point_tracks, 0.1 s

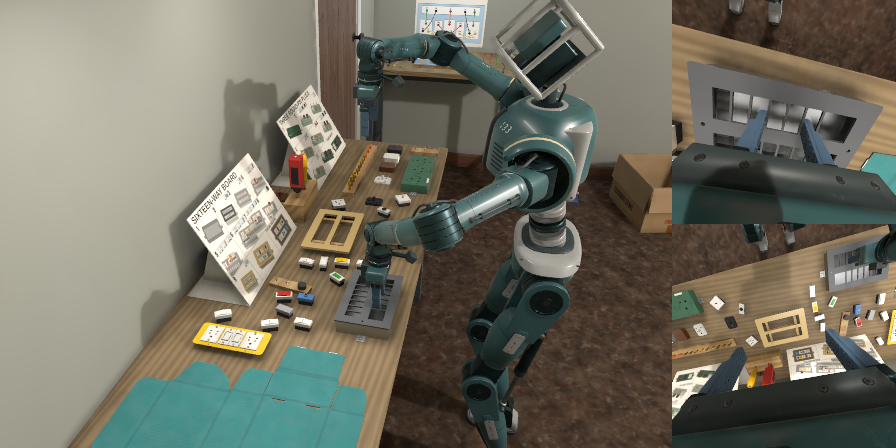R 95 -284 1641, 2 85 53, -26 52 -82, 110. L 116 199 1566, 3 85 53, -26 52 -82, 47. Base. Camera 1047, -2 -85 -53
0: (369.2, 81.6, 1.577)
1: (373.2, 114.7, 1.694)
2: (363.6, 131.8, 1.588)
10: (377.9, 260.3, 1.503)
11: (375.2, 304.2, 1.538)
12: (380.1, 288.9, 1.593)
base: (0.000, 0.000, 0.000)

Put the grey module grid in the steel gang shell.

0: (369.1, 81.6, 1.577)
1: (373.1, 114.6, 1.694)
2: (363.5, 131.7, 1.587)
10: (377.7, 260.6, 1.501)
11: (374.5, 305.6, 1.534)
12: (380.1, 287.8, 1.597)
